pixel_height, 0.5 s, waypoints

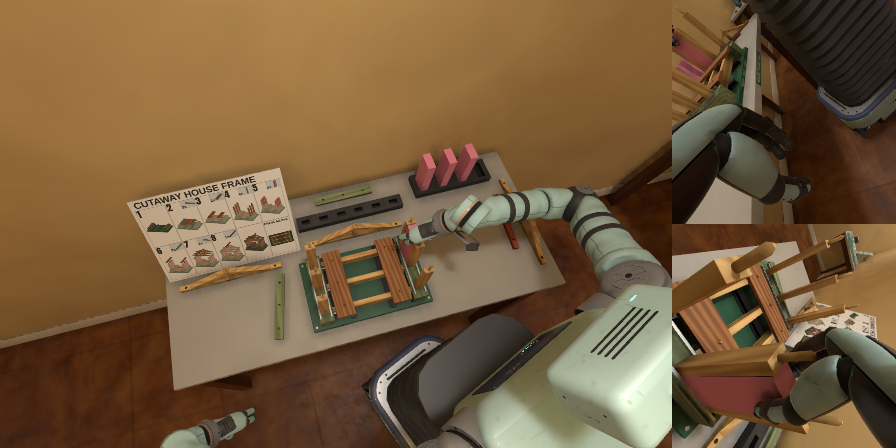R 193 964 407, -4 94 35, -95 7 -29, 29, tips 14 17 106, 18 59 106, 4 58 105. L -259 1111 -47, 0 100 0, -83 0 -56, 31, tips 13 -17 105, 18 -61 106, 4 -61 105. Base. Camera 1175, -2 91 42, 100 2 0

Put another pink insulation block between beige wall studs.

R419222279500500500513t499495499i500507500m500508501 L242422064500500500501t500500500i501500500m500499500 B500500500
